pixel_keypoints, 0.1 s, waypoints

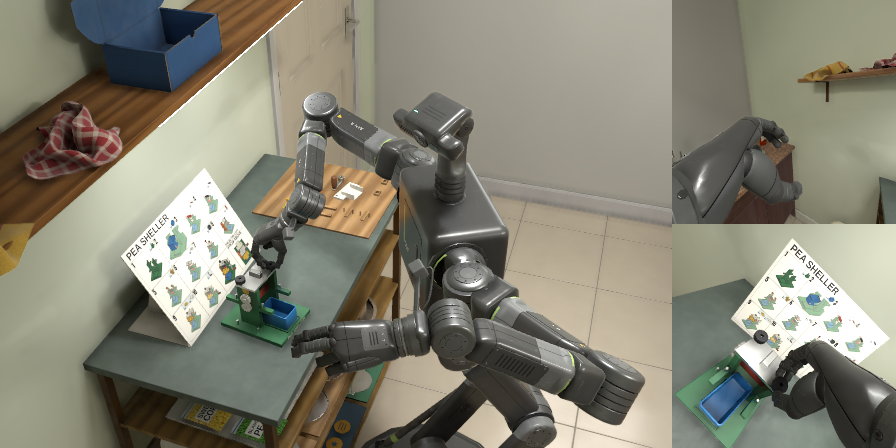R -169 102 1918, 3 81 58, -97 -11 21, 19, tips 15 30 124, 24 63 125, 7 64 125, -10 43 56, -22 42 51. L -31 200 1203, -65 34 69, 75 10 66, 61, tips 15 -8 124, 24 -85 125, 6 -85 125, -10 -40 66, -21 -39 59. Base. Camera 1382, -3 -80 -59

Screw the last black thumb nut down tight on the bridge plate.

R430502499437560499431555501t502507499i500500500m499495498r500500501l501499500 L530655500500682501460682498t500500500i500500500m500500500r500500500l500500500 B499500500
